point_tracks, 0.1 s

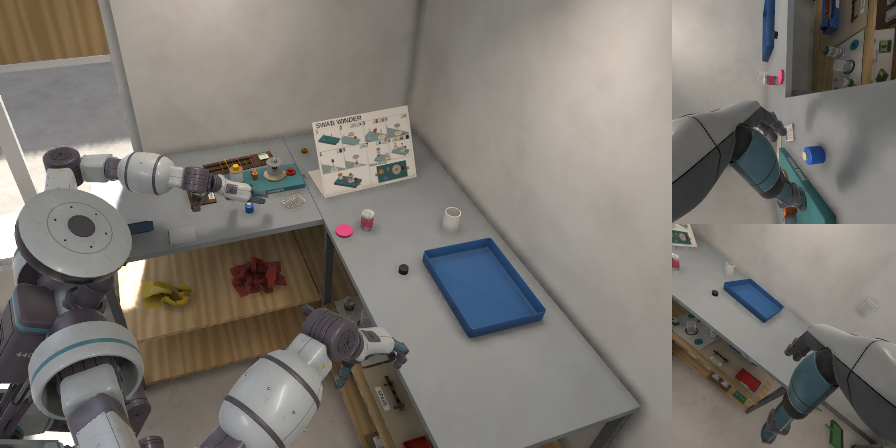R 72 330 1259, -4 75 66, 88 -29 38, 119, tips 21 -14 152, 30 130 154, 6 130 155. L -331 -107 2088, 17 2 98, -97 -15 17, 98, tips 21 2 154, 33 -116 155, 9 -115 155. Base. Camera 1387, 4 -75 -66
0: (371.0, 335.7, 1.180)
1: (339.8, 380.5, 1.233)
2: (392.4, 356.9, 1.286)
3: (0.021, -0.014, 0.152)
4: (0.030, 0.130, 0.154)
5: (0.006, 0.130, 0.155)
10: (236.0, 192.3, 1.970)
11: (232.4, 192.5, 2.099)
12: (261.9, 196.8, 2.078)
13: (0.021, 0.002, 0.154)
14: (0.033, -0.116, 0.155)
15: (0.009, -0.115, 0.155)
base: (0.000, 0.000, 0.000)

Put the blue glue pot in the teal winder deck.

0: (371.0, 335.7, 1.180)
1: (339.8, 380.5, 1.232)
2: (392.4, 356.8, 1.286)
10: (238.3, 188.7, 1.971)
11: (234.2, 194.0, 2.095)
12: (260.6, 195.3, 2.083)
13: (0.022, -0.008, 0.154)
14: (0.033, -0.111, 0.155)
15: (0.009, -0.104, 0.155)
